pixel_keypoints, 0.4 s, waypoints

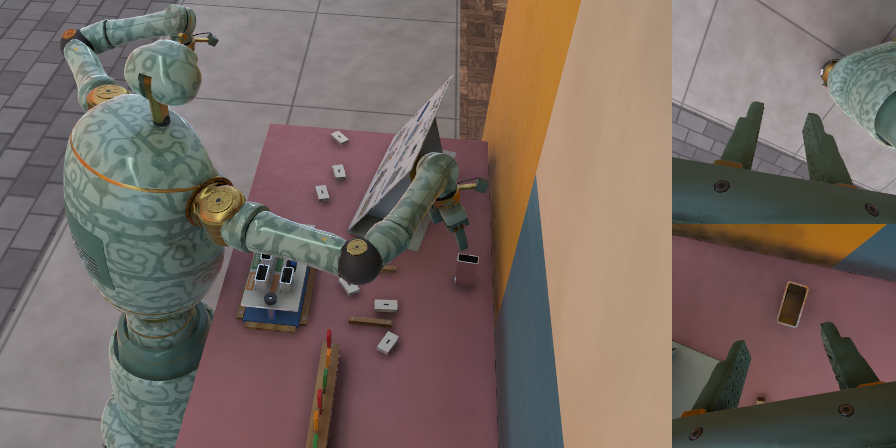R 280 26 1762, 31 66 68, 29 62 -73, 63. L -419 -390 2155, -2 71 71, 17 70 -69, 36. Base. Camera 2244, 1 -71 -71

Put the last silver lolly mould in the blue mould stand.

R625472506610516503643538511 L347239500
